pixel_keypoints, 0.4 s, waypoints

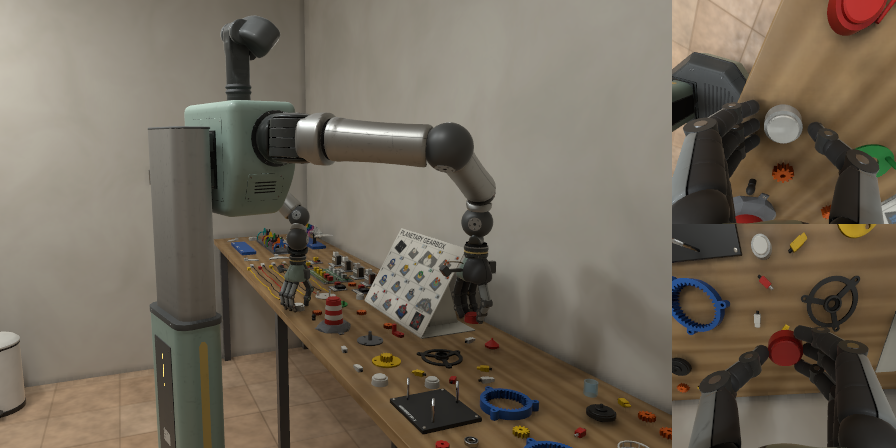R 349 226 1415, 0 99 15, -35 -14 92, 37, tips 0 -26 145, 23 20 146, 0 29 147, -23 19 146. L -132 282 1972, 0 99 15, 69 -11 72, 56, tips 0 37 145, 23 -36 146, 0 -36 147, -23 -36 147. Base. Camera 602, -1 -99 -15

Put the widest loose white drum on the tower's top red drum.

R637563500640635505631628495t500509498i500499500m500488497r500500500 L461568500468614498455620502t500495500i500505500m500506500r500505500 B500500500
